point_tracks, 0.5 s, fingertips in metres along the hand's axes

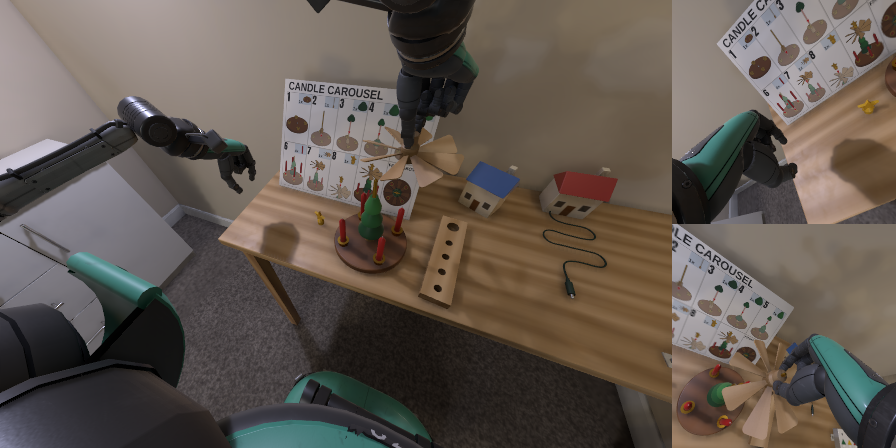R 118 -137 341, 9 62 78, 57 -68 47, 6, tips 15 33 124, 15 62 125, 7 45 63, -10 42 56, -22 42 51. L -222 -102 547, 5 64 77, -38 72 -58, 20, tips 15 -22 124, 15 -71 125, 7 -44 74, -10 -40 66, -21 -39 60. Base. Head 23 42. Camera 472, -6 -64 -76
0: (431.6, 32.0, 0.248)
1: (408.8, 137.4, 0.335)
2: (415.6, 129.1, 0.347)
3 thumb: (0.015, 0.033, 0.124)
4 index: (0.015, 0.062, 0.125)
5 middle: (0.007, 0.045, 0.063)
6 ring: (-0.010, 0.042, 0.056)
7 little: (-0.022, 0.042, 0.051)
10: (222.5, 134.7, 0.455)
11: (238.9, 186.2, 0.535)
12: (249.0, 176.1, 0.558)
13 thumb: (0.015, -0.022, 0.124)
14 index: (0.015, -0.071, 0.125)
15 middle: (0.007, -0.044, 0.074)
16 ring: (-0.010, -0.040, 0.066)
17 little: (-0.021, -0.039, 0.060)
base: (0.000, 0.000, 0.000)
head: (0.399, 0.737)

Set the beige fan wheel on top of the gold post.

0: (382.9, 64.2, 0.278)
1: (374.0, 152.5, 0.366)
2: (380.0, 146.3, 0.375)
3 thumb: (0.016, 0.046, 0.120)
4 index: (0.017, 0.049, 0.121)
5 middle: (0.007, 0.044, 0.063)
6 ring: (-0.010, 0.043, 0.056)
7 little: (-0.021, 0.041, 0.052)
10: (222.5, 135.0, 0.455)
11: (238.9, 186.4, 0.535)
12: (249.1, 176.3, 0.558)
14 index: (0.015, -0.070, 0.125)
15 middle: (0.007, -0.044, 0.075)
